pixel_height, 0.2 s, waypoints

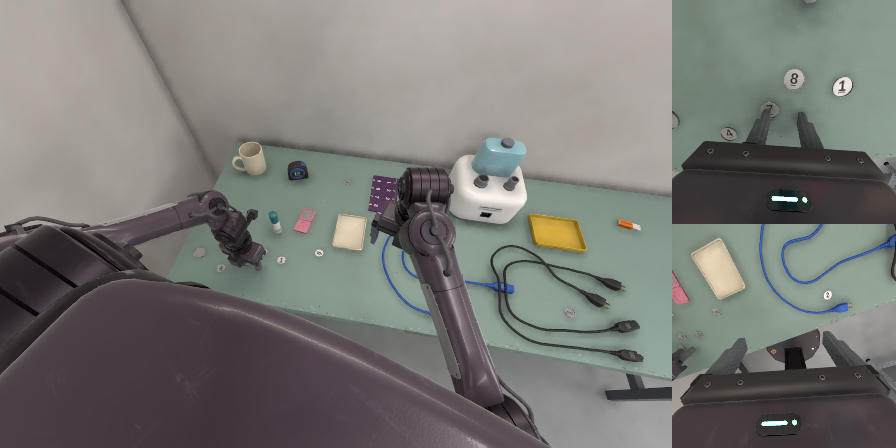R 141 565 294, 0 100 0, 89 0 -46, 110. L -253 784 358, -1 100 0, 93 1 -37, 38. Base. Camera 800, 0 84 54, 100 0 0

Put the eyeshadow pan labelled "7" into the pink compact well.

R398248234500500500500 L250263016500500499501 B500500500
